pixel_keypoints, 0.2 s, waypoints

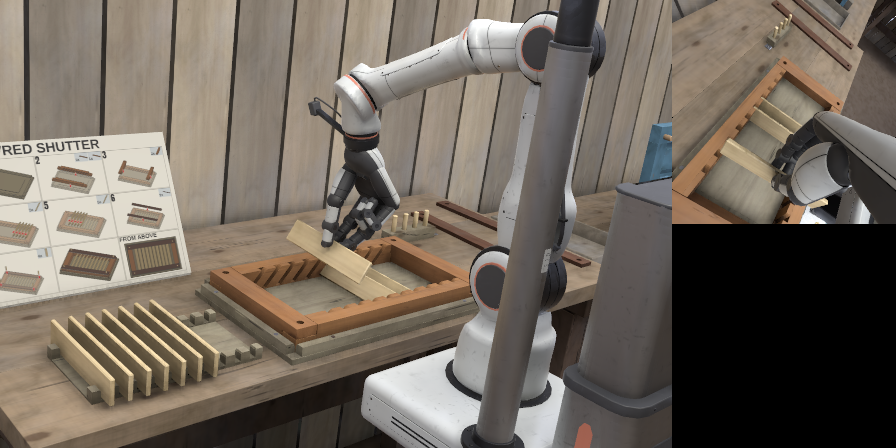R -4 30 1662, -47 88 2, 63 32 71, 3, tips 21 53 177, 34 78 179, 9 79 178, -14 60 80, -31 60 72. Base. Camera 725, 11 -94 -33

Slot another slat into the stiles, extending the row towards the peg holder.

R547435524514512523520518521t501512496i499494498m500496498r500500500l501500500 B500500500
